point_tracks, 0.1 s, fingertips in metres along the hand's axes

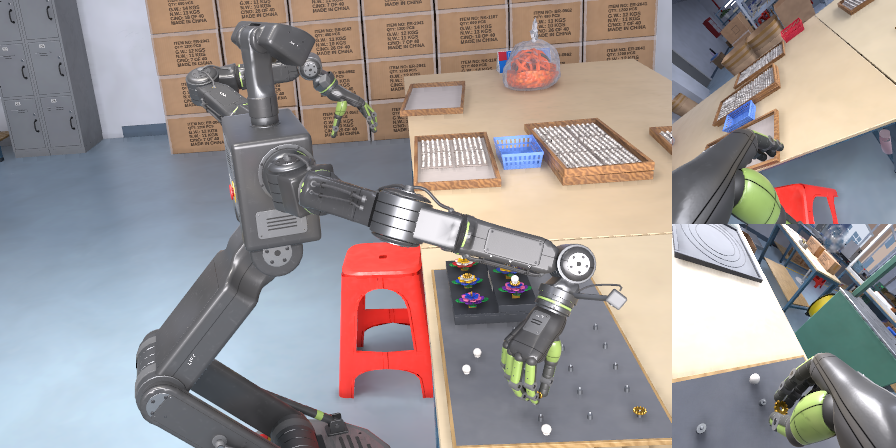R 336 280 1336, 8 94 34, -79 27 -55, 12, tips 16 33 125, 21 60 126, 3 61 125, -12 54 122, -27 56 109. L 51 -264 2282, 9 93 35, -97 16 -17, 96, tips 15 12 123, 21 -106 124, 4 -106 125, -13 -107 122, -28 -104 102. Base. Camera 815, -9 -93 -35
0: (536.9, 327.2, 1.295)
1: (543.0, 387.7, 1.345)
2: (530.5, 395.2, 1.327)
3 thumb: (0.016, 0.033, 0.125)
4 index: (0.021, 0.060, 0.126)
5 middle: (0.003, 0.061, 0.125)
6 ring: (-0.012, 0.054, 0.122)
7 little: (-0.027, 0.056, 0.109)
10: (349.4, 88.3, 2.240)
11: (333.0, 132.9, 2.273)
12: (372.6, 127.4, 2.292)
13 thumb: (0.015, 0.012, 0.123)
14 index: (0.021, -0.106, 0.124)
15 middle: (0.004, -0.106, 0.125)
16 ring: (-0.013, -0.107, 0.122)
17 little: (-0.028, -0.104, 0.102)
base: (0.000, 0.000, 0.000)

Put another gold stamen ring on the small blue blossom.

0: (527.1, 309.1, 1.333)
1: (531.2, 370.0, 1.379)
2: (523.2, 374.2, 1.369)
3 thumb: (0.015, 0.037, 0.124)
4 index: (0.020, 0.058, 0.125)
5 middle: (0.004, 0.059, 0.125)
